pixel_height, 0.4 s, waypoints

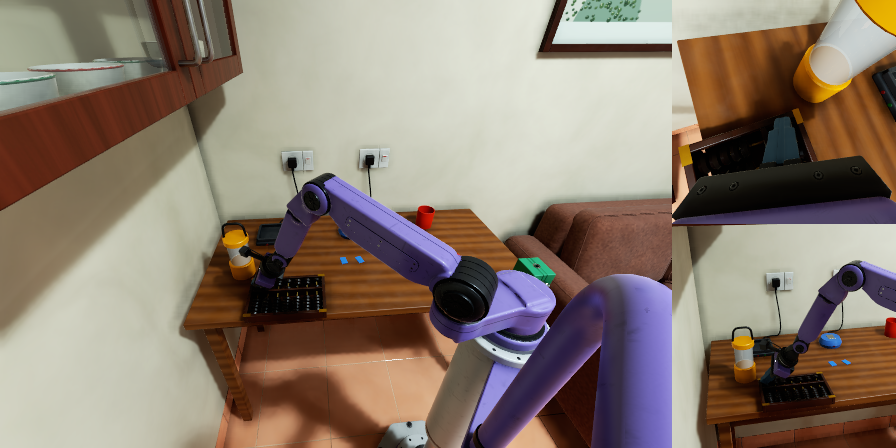R -253 649 626, -53 79 32, 12 -30 95, 0. Camera 695, 0 56 83, 100 0 0

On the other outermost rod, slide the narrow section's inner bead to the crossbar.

R255284045500500500501
